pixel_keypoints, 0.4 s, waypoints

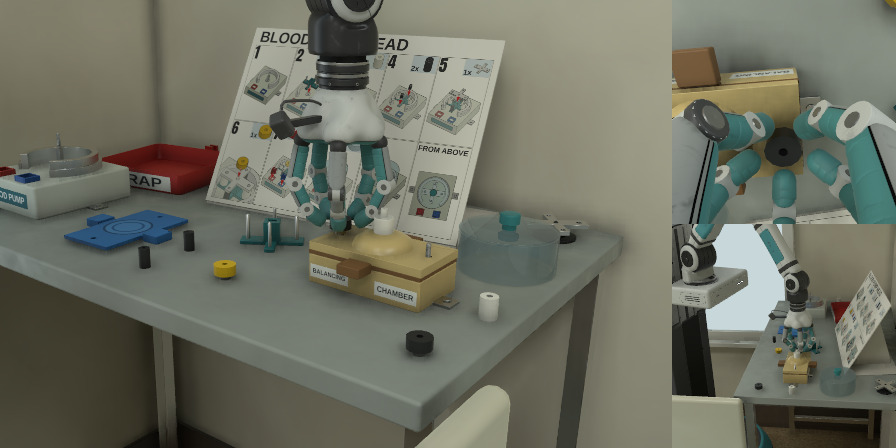R 5 -13 897, -1 95 30, 9 -30 95, 34, tips 0 -25 146, 24 -8 146, 15 21 147, -14 20 146, -24 -8 146. Base. Camera 337, 2 -95 -30

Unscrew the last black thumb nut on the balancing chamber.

R505331501484487510522476490t500500500i500500500m500500500r499500500l499500500 B500500500
